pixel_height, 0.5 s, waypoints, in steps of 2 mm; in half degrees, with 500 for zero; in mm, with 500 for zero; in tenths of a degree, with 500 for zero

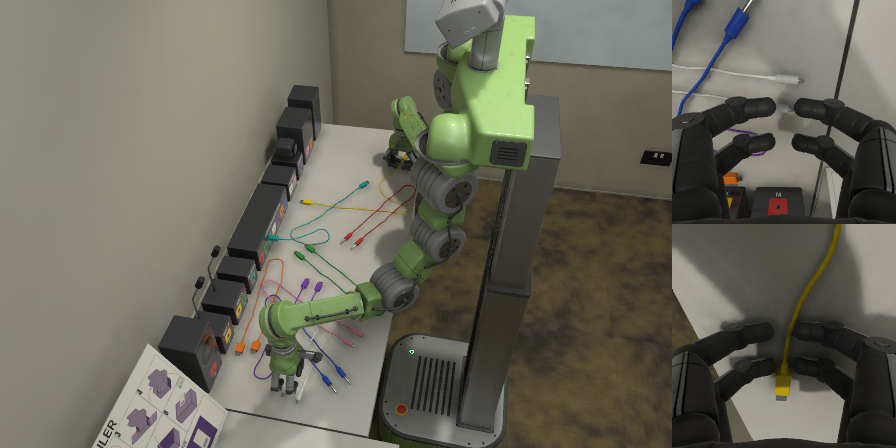R 187 1400 1743, 0 100 0, -93 0 36, 15, tips 18 -15 131, 18 15 130, -18 15 131, -18 -15 131. L -170 1325 804, 0 100 0, -23 0 -97, 14, tips 18 15 131, 18 -15 130, -18 -15 131, -18 15 131. Base. Camera 2249, -3 70 72, 100 4 0

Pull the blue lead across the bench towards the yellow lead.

R392149459498483500499t500499500i500500500m500500500r500499500 L289379462500500500501t500500500i500499500m500500500r500501500 B500500500
